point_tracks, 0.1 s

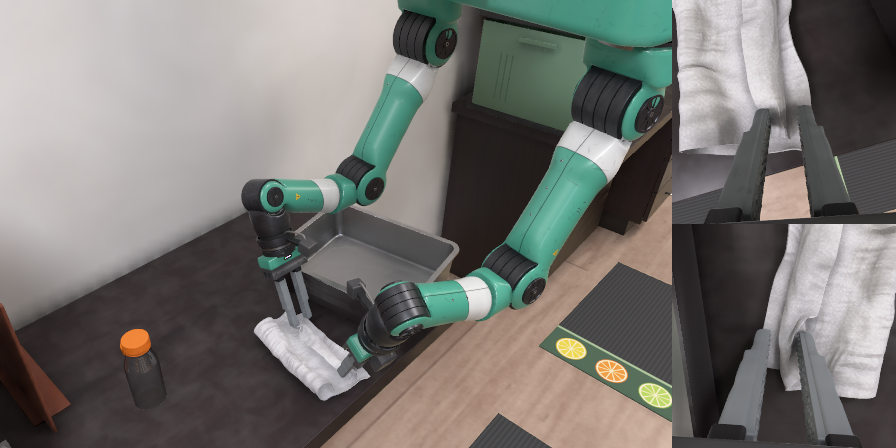R -69 175 1094, 24 92 31, -72 38 -58, 22. L 26 246 991, -27 53 81, 82 -32 48, 22. Base. Camera 1524, 0 -83 -56
0: (281.5, 258.0, 1.057)
1: (306.9, 309.5, 1.106)
2: (290.1, 320.0, 1.082)
10: (372.2, 340.0, 0.894)
11: (359.7, 360.0, 1.001)
12: (340.2, 370.7, 0.981)
base: (0.000, 0.000, 0.000)

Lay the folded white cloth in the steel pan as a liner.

0: (279.2, 250.8, 1.053)
1: (306.6, 304.1, 1.096)
2: (287.0, 314.7, 1.071)
10: (376.3, 334.6, 0.885)
11: (360.3, 352.6, 0.993)
12: (339.8, 365.3, 0.969)
